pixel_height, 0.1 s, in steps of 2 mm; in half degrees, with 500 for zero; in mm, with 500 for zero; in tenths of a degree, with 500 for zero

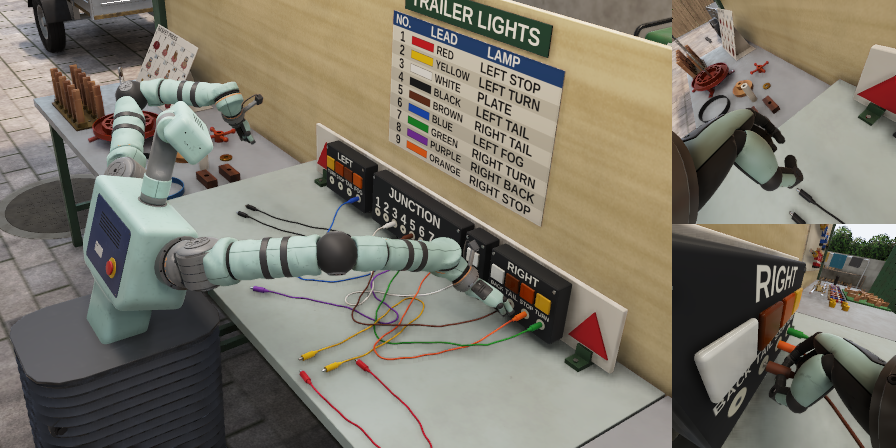R 395 1069 1450, 49 82 29, 54 -3 -84, 1, tips 14 29 89, 16 48 91, 5 38 52. L -249 925 2083, 44 90 -7, 38 -26 -89, 12, tips 15 -22 90, 14 -57 91, 5 -37 62. Base. Camera 1918, 0 50 87, 100 0 0

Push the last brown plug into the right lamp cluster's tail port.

R505308425500500500499t504517490i503484489m500500500 L251143496500500500499t500500500i500500500m500500501 B500500500
